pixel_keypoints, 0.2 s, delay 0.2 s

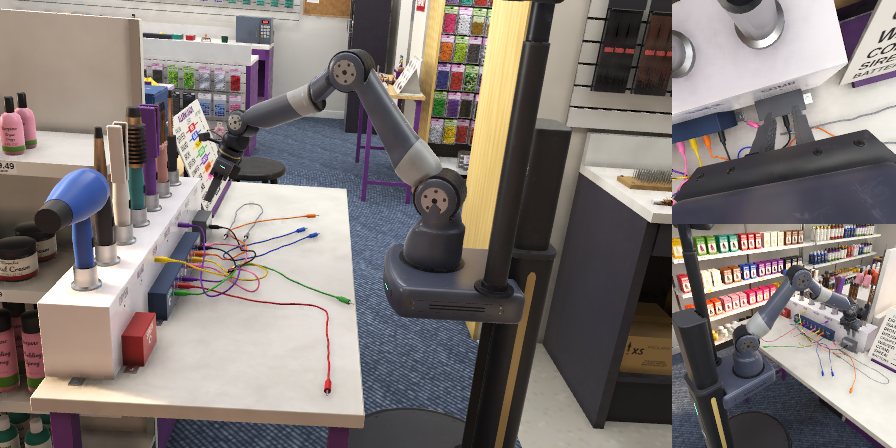R -347 -79 1700, -46 84 30, -2 -35 94, 25. Base. Camera 661, 7 -94 -35

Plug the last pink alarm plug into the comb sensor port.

R399418476383483469382474473 B500500500
